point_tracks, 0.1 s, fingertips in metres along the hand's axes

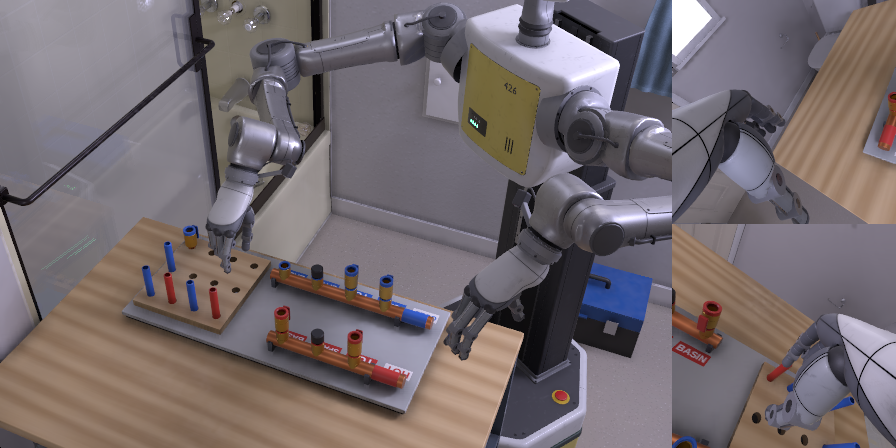R -194 63 1599, 2 79 62, -46 56 -69, 35, tips 13 15 134, 16 86 136, 7 47 80, -11 44 71. L 229 157 1251, 0 76 65, 86 -34 39, 104, tips 9 10 133, 25 -112 135, 6 -113 135, -11 -113 131. Base. Camera 1230, 0 -76 -64
0: (230.4, 206.3, 1.525)
1: (243.7, 246.9, 1.618)
2: (228.6, 263.3, 1.580)
3 thumb: (0.013, 0.015, 0.134)
4 index: (0.016, 0.086, 0.136)
5 middle: (0.007, 0.047, 0.080)
6 ring: (-0.011, 0.044, 0.071)
10: (493.7, 268.4, 1.173)
11: (515.0, 309.8, 1.275)
12: (452.0, 340.8, 1.227)
13 thumb: (0.009, 0.010, 0.133)
14 index: (0.025, -0.112, 0.135)
15 middle: (0.006, -0.113, 0.135)
16 ring: (-0.011, -0.113, 0.131)
base: (0.000, 0.000, 0.000)

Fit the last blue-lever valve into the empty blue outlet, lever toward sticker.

0: (216.6, 194.4, 1.559)
1: (230.4, 234.4, 1.653)
2: (215.4, 250.3, 1.615)
5 middle: (0.007, 0.047, 0.079)
6 ring: (-0.011, 0.043, 0.071)
10: (493.9, 268.2, 1.173)
11: (515.1, 309.7, 1.275)
12: (452.2, 340.7, 1.227)
